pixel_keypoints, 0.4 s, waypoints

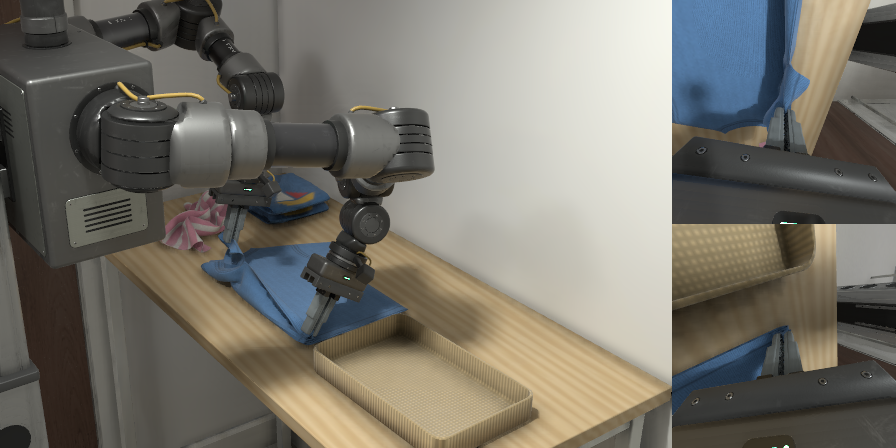R -43 179 1662, -44 89 6, -69 -30 -66, 4. L -202 22 1847, -25 91 33, -86 -5 -51, 3. Base. Camera 867, 0 -91 -41

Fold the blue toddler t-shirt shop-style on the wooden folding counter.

R504560500478654498470650501 L425439512403520513411523510 B500500500
